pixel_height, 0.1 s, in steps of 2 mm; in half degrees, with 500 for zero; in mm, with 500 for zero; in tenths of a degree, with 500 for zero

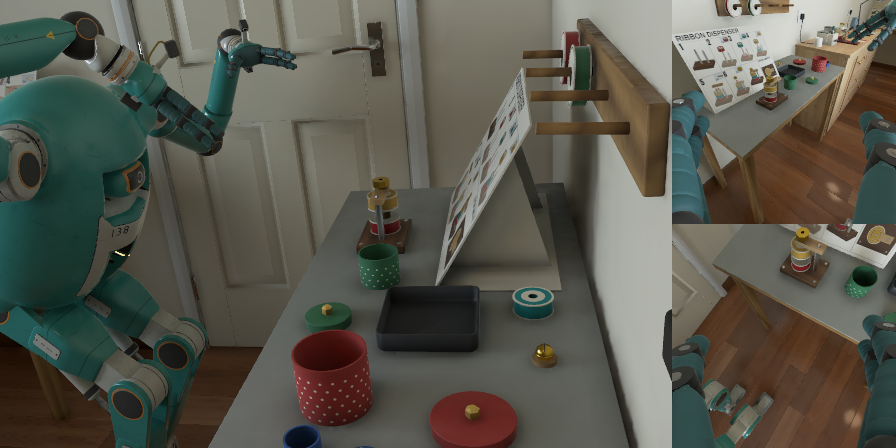R -259 252 1128, 61 74 27, 37 4 -93, 126, tips 0 -75 146, 12 74 147, -12 74 147. L -203 237 1594, 40 17 -90, -92 2 -40, 126, tips 0 75 145, 12 -74 147, -12 -74 147. Base. Camera 1287, -5 38 93, 99 12 0

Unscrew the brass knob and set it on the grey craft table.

R203125517500500500500 L262067524500500500500 B530500500
